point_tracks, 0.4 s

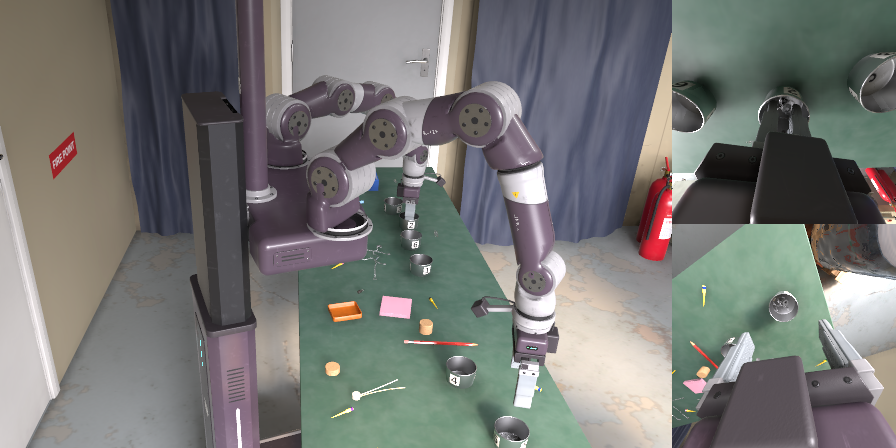R 330 279 1096, -1 90 44, -21 43 -88, 94. L 236 -18 1973, -3 90 44, 18 -43 88, 20. Base. Camera 882, 2 -90 -44
0: (530.2, 324.0, 1.043)
1: (518.2, 359.5, 1.146)
2: (521.7, 401.2, 1.046)
10: (411.5, 183.0, 1.920)
11: (408.9, 214.9, 1.991)
12: (407.9, 220.2, 1.956)
base: (0.000, 0.000, 0.000)

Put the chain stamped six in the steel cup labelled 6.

0: (530.0, 323.9, 1.043)
1: (518.2, 359.5, 1.146)
2: (521.7, 401.1, 1.046)
10: (412.1, 172.2, 1.903)
11: (409.4, 204.7, 1.974)
12: (408.5, 209.8, 1.939)
